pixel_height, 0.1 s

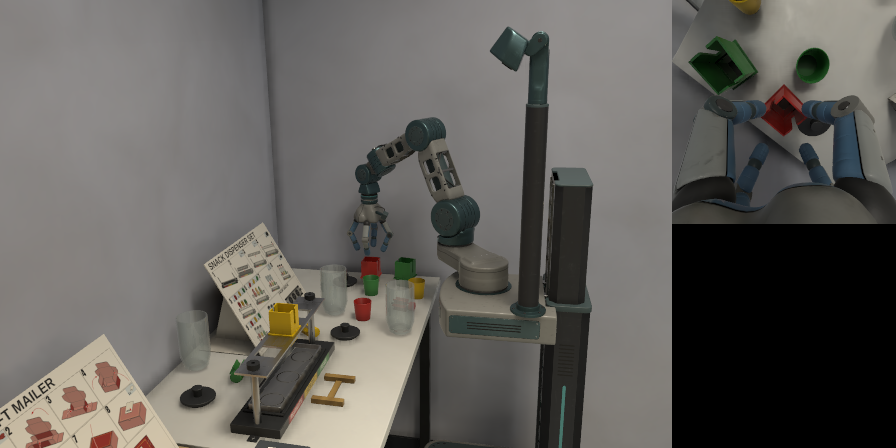R 93 712 2173, 0 100 0, -96 0 28, 71, tips 0 -45 158, 45 0 158, 0 45 158, -45 0 158. Base. Camera 851, -1 28 96, 100 4 0

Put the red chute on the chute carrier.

R370248130t500500500i500500500m500500500r500500500 B500500500
